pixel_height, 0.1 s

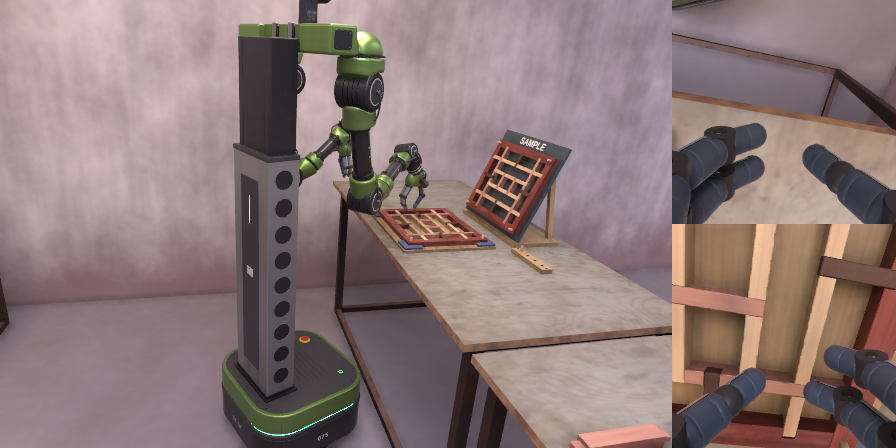R 343 602 1906, -6 100 2, -88 -4 -47, 30, tips 0 -21 146, 12 34 147, -12 19 146. L 68 533 2132, 10 99 10, -34 -6 94, 23, tips 0 21 145, 12 -20 147, -12 -19 146. Base. Camera 677, 2 34 94, 100 -5 0

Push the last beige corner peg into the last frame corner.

R430209075499521499499t500501500i500499500m500499500 L344171145500500500500t500500500i500501500m500500500 B500500500
